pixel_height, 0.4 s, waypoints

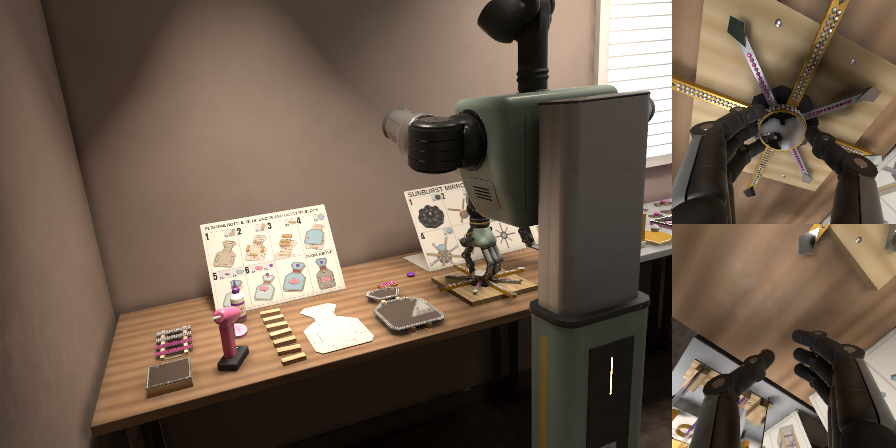R 626 519 1544, 0 100 -1, -90 0 43, 21, tips 0 -20 145, 23 18 146, 0 18 146, -23 19 147. L 400 556 1408, 0 100 -1, -60 1 80, 52, tips 0 33 145, 23 -29 146, 0 -36 147, -23 -28 146. Base. Camera 605, -2 25 97, 99 10 0

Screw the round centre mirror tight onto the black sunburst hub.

R535239086500500500501t500499500i500500500m500500500r500500500 L480270048500602500485t500484497i500506499m500517497r500505499 B500500500
